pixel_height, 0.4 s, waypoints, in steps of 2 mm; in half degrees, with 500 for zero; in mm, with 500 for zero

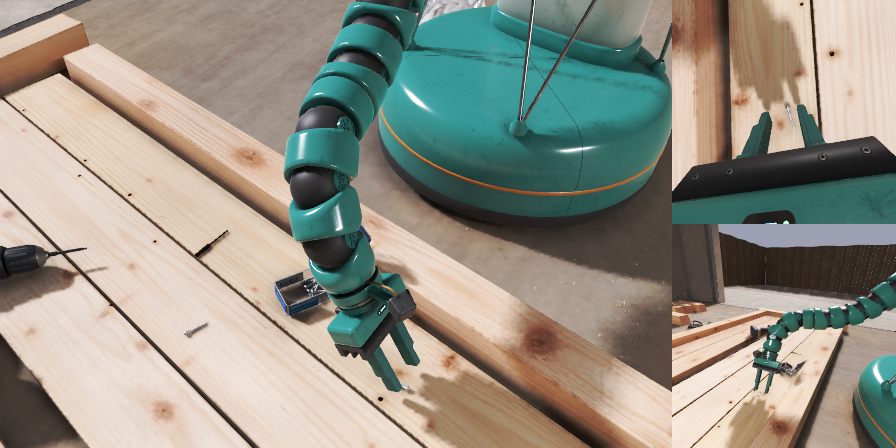R 82 681 420, 43 85 -30, -57 0 -82, 37. Camera 749, 0 70 71, 100 1 0

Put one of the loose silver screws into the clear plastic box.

R397376029500500500483
